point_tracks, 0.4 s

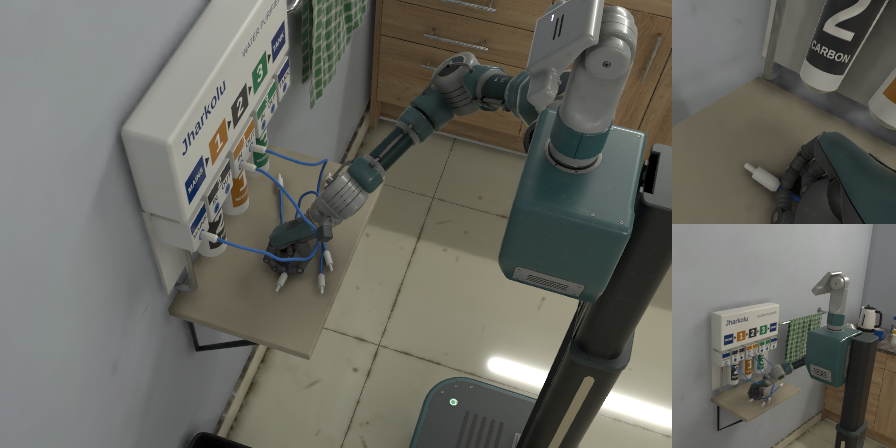R -101 101 1726, -6 84 54, -98 -14 11, 0, tips 18 41 107, 19 55 107, 7 45 62, -10 43 56, -22 42 51. Camera 1436, 1 -60 -80
0: (287.6, 223.5, 1.660)
1: (290.6, 273.2, 1.725)
2: (281.0, 271.8, 1.727)
3: (0.018, 0.041, 0.107)
4: (0.019, 0.055, 0.107)
5: (0.007, 0.045, 0.062)
6: (-0.010, 0.043, 0.056)
7: (-0.022, 0.042, 0.051)

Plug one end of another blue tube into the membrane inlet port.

0: (287.8, 224.2, 1.661)
1: (293.0, 274.2, 1.725)
2: (278.8, 272.0, 1.728)
3: (0.017, 0.028, 0.107)
4: (0.017, 0.065, 0.107)
5: (0.007, 0.044, 0.074)
6: (-0.010, 0.040, 0.066)
7: (-0.021, 0.039, 0.059)
